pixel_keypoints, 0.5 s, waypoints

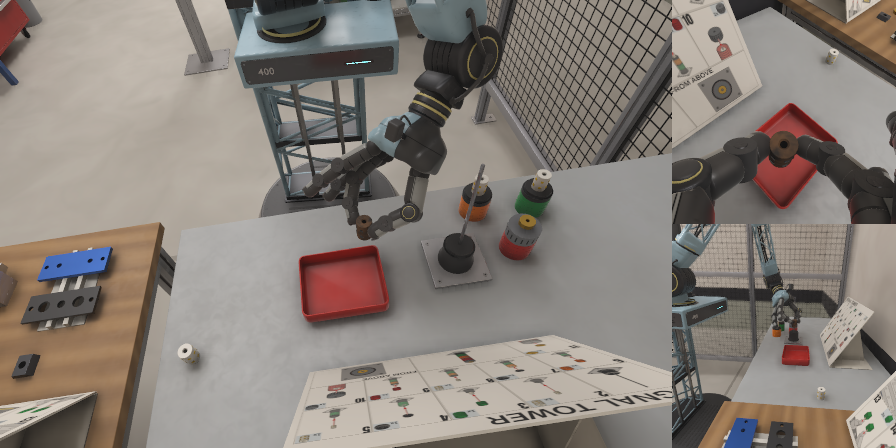R 49 -8 604, -48 85 23, -75 -53 40, 20, tips 0 -23 176, 30 99 175, 0 20 178, -30 94 176. Camera 664, -10 -59 -80

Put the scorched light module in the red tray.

R540458594512552595501541584t500509497i500500500m500484494
